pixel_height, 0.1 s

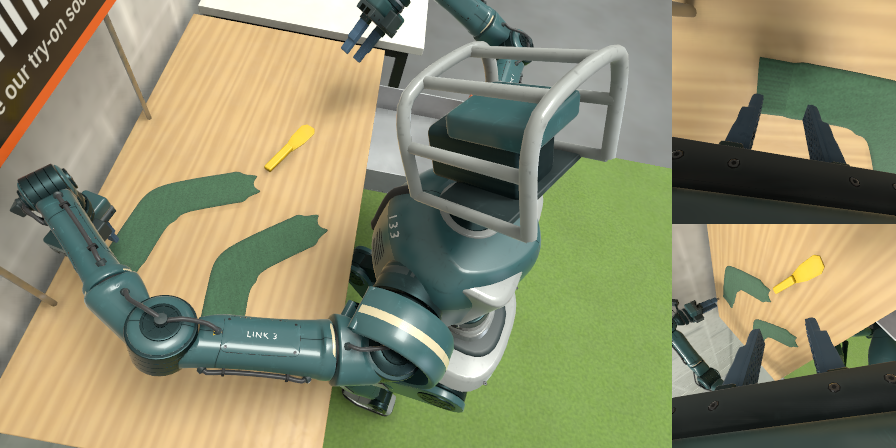R 100 630 786, -55 71 -44, 60 70 39, 44. L -383 775 343, 0 100 -1, 35 1 94, 44. Base. Camera 1002, 8 88 48, 100 -9 0

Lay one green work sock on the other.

R341071341474499493500 L102247228 B500500500
